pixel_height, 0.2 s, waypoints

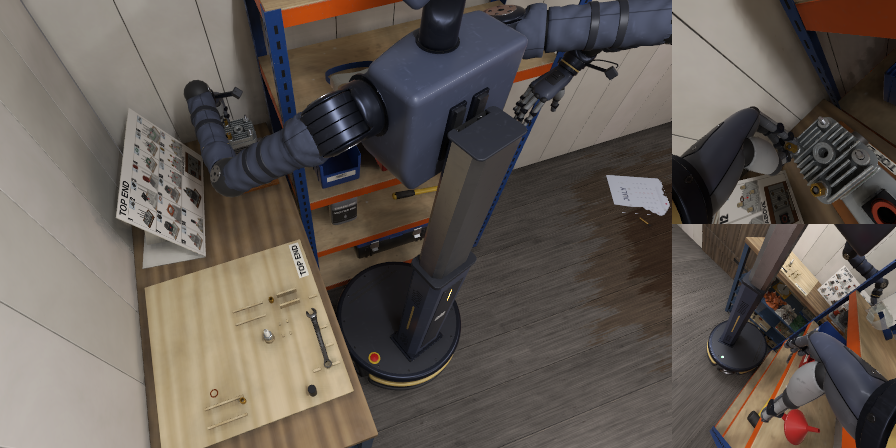R 568 892 963, 0 100 0, -88 0 -47, 96, tips 15 -12 123, 21 106 124, 4 106 125, -13 107 122, -28 104 102. L -402 949 1039, 0 100 0, 13 0 -99, 0, tips 14 -39 123, 30 -54 127, 6 -44 121, -10 -43 56, -22 -42 51. Base. Camera 1135, -3 83 55, 100 4 0

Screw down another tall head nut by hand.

R538114242500500500500t500500500i500500500m500500500 L223119185500504500500t503473487i490518492m499504497r499500500l501501501 B500500500
